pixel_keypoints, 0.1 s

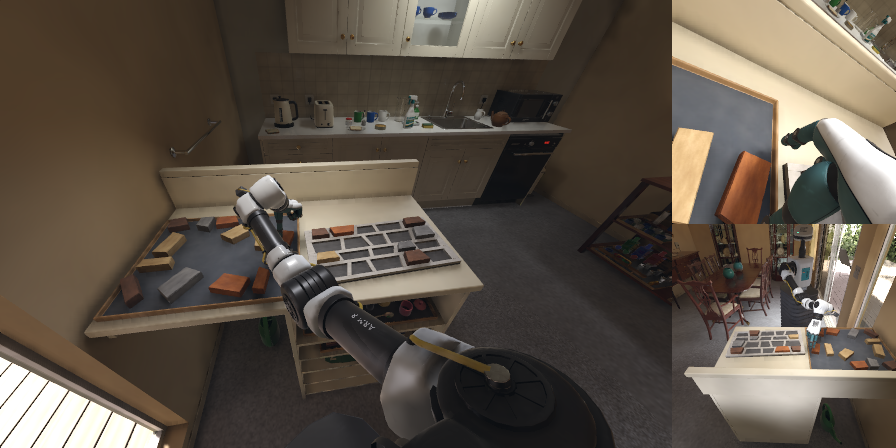R -175 5 805, -2 79 61, 24 -59 77, 96, tips 15 -11 123, 23 100 126, 7 104 126, -10 40 66, -21 39 60. Base. Head -38 36. Camera 1463, 2 -79 -61

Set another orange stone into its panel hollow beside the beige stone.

R446457503444515503457487503t500500500i500504499m500500500r500500500l500500500 B496504510 E501500
